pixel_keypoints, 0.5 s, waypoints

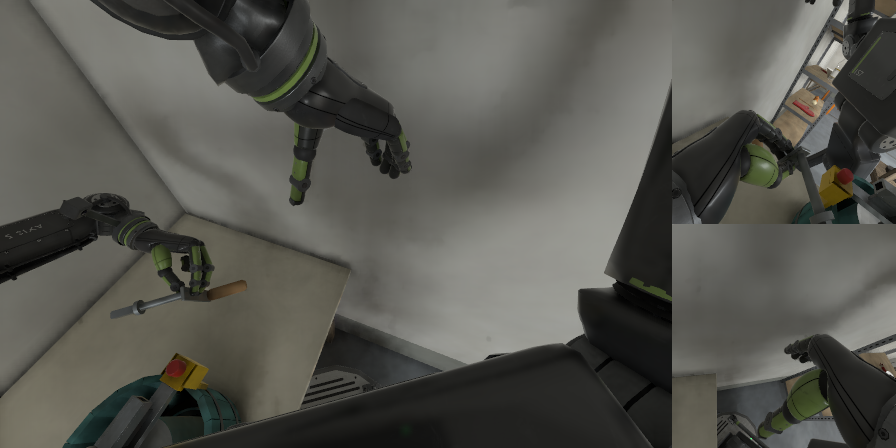R 6 -57 289, 0 61 79, 84 -42 33, 96, tips 15 -12 123, 21 106 124, 4 106 125, -13 107 122, -28 104 102. L -263 120 440, 38 91 -15, -91 34 -24, 1, tips 15 -37 124, 24 -52 126, 6 -53 125, -10 -43 56, -22 -42 51. Base. Camera 1434, 0 -62 -79

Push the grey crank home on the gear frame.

R507257500t500500500i500500500m500500500r500500500 L309542394356610378364598385t502485495i498508497m500507497r500500500l501501501 B500500500
